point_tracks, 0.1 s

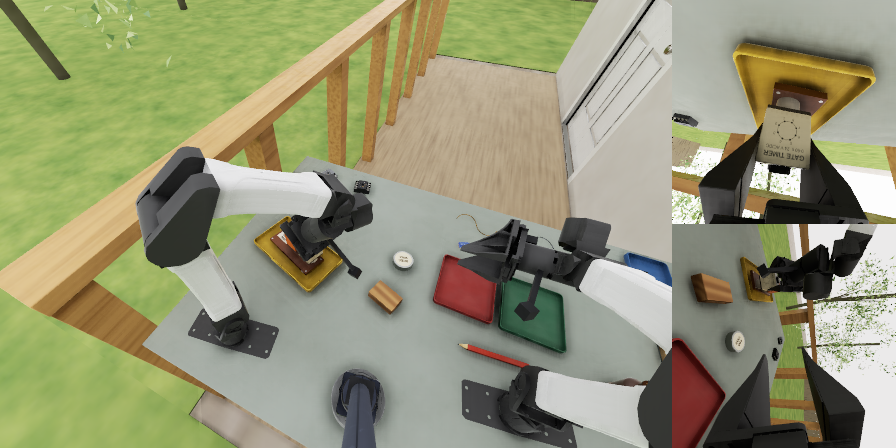R 266 68 564, -84 -27 47, -17 -69 -70, 45. L -65 63 700, -42 15 89, -72 54 -43, 49. Camera 641, 0 -64 -77
0: (533.5, 277.3, 0.507)
1: (462.1, 265.1, 0.587)
2: (467.1, 246.0, 0.541)
10: (328.3, 244.1, 0.593)
11: (298.8, 255.9, 0.685)
12: (319.6, 240.1, 0.715)

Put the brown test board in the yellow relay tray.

0: (533.4, 277.3, 0.507)
1: (462.1, 265.1, 0.587)
2: (467.1, 246.0, 0.541)
10: (328.4, 245.6, 0.595)
11: (300.4, 255.7, 0.690)
12: (318.3, 242.3, 0.715)
